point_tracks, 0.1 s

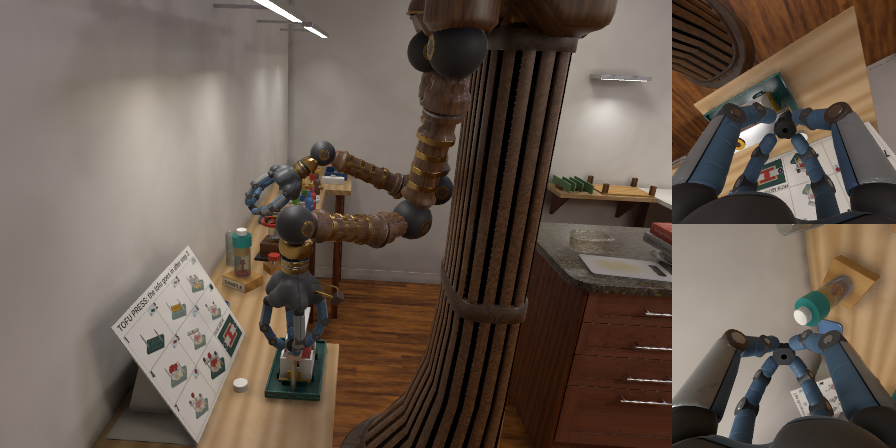R -267 -59 1576, -80 60 6, 38 57 -73, 28, tips 0 -23 178, 23 0 178, 0 25 178, -24 0 178. L -95 267 1094, -4 94 33, 24 33 -91, 39, tips 0 29 178, 29 1 178, 0 -29 178, -29 1 178. Base. Camera 1659, 4 -94 -33
0: (282.3, 182.7, 1.569)
1: (251.5, 201.1, 1.593)
2: (255.2, 209.0, 1.558)
3: (0.000, -0.023, 0.178)
4: (0.023, 0.000, 0.178)
5: (0.000, 0.025, 0.178)
6: (-0.024, 0.000, 0.178)
10: (293.8, 293.2, 1.055)
11: (295.4, 347.7, 1.068)
12: (291.3, 333.4, 1.121)
13: (0.000, 0.029, 0.178)
14: (0.029, 0.001, 0.178)
15: (0.000, -0.029, 0.178)
16: (-0.029, 0.001, 0.178)
base: (0.000, 0.000, 0.000)

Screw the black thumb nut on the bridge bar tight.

0: (282.2, 182.7, 1.569)
1: (252.0, 202.3, 1.588)
2: (254.6, 207.7, 1.564)
3: (0.000, -0.016, 0.175)
4: (0.015, 0.000, 0.174)
5: (0.000, 0.013, 0.172)
6: (-0.015, 0.001, 0.174)
10: (293.8, 293.0, 1.055)
11: (301.3, 346.5, 1.072)
12: (285.7, 334.5, 1.116)
13: (0.000, 0.031, 0.179)
14: (0.031, 0.000, 0.179)
15: (0.000, -0.030, 0.179)
16: (-0.030, 0.000, 0.179)
